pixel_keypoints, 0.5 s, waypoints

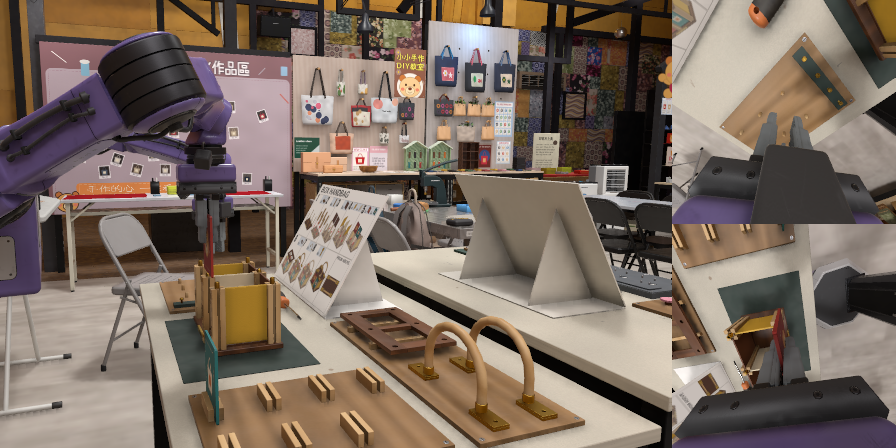R -222 20 968, 0 99 12, -93 4 -36, 7. L -299 58 1372, 0 99 14, -55 11 -82, 22. Base. Camera 363, 0 -99 -14

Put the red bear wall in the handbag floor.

R366416639373506637363506641 L377461500372535500384532500 B500500500
